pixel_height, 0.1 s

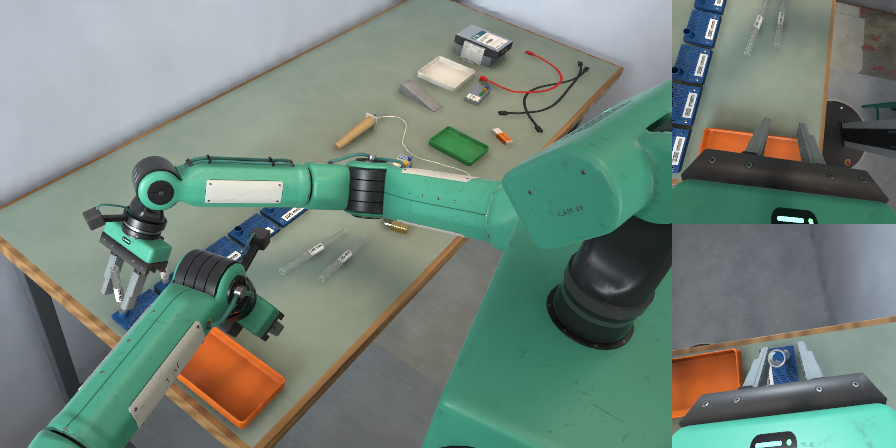R -283 836 681, -30 86 -40, -80 0 60, 40. L -35 792 613, 32 86 40, 78 0 -62, 40. Camera 900, 7 68 73, 100 -10 0

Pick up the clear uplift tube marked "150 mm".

R118291070500500500500 L265318107
